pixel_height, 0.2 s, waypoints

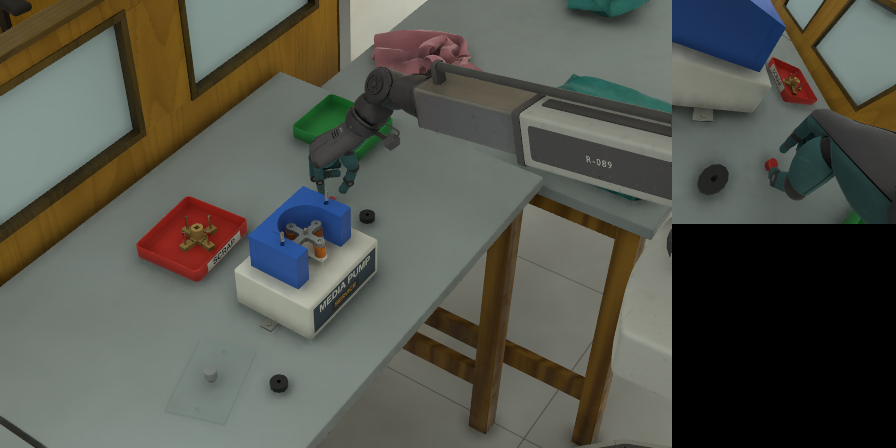R -32 1297 1522, 0 100 0, -98 0 -21, 10, tips 15 27 122, 15 68 123, 6 36 87, -8 31 79, -18 32 70. Base. Camera 1337, -1 67 74, 100 2 0

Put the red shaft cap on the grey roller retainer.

R331191030500500500501t500499500i500500500m500500500r500500500l500500500 B500500500
